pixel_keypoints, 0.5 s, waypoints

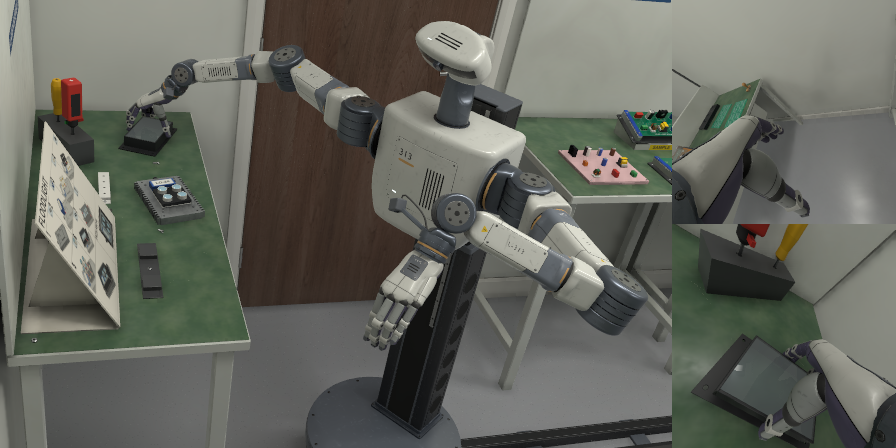R -549 -276 2364, -14 83 53, -98 -21 7, 96, tips 15 -11 123, 24 104 125, 6 105 125, -10 40 66, -22 39 59. L 97 173 1422, -14 84 53, 63 -34 70, 96, tips 15 12 123, 21 -106 124, 4 -106 125, -13 -107 122, -28 -104 102. Base. Camera 1130, 14 -84 -53

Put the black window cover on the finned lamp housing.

R314302500329363500298353500t500528504i500486502m500484500r500500497l501500497 L566563500 B500500500
